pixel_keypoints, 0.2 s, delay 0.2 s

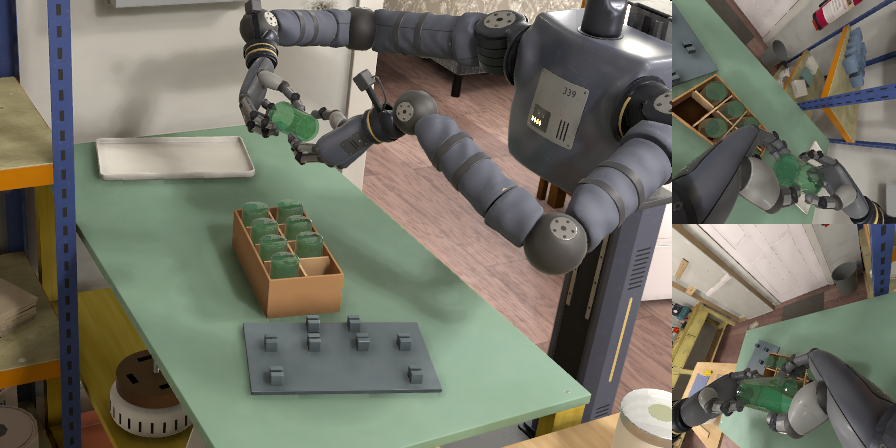R -92 -191 1889, 68 63 -38, -73 62 -27, 47, tips 15 14 125, 24 77 126, 7 76 125, -10 43 56, -22 42 51. L -51 -166 1835, -55 -31 78, 61 -79 11, 40, tips 15 -18 124, 24 -73 125, 6 -73 125, -10 -40 63, -21 -39 57. Base. Camera 1771, 9 -88 -46

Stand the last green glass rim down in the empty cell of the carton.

R401279506460317507427355505t500494500i500507500m500508500r500499502l500499502 L511384496480343496464374497t502479496i499512498m499511497r500500495l501500497 B500500500
